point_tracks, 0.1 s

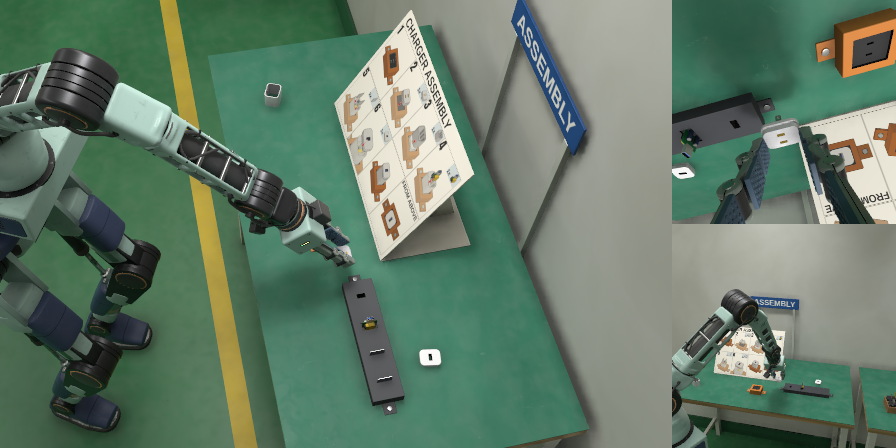R 11 49 1629, 49 35 80, -22 -83 51, 35. Base. Camera 1508, 4 -53 -85
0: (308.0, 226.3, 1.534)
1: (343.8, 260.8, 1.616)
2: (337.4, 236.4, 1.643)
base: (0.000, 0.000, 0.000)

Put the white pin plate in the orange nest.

0: (294.0, 204.1, 1.552)
1: (329.6, 237.9, 1.635)
2: (324.0, 216.6, 1.660)
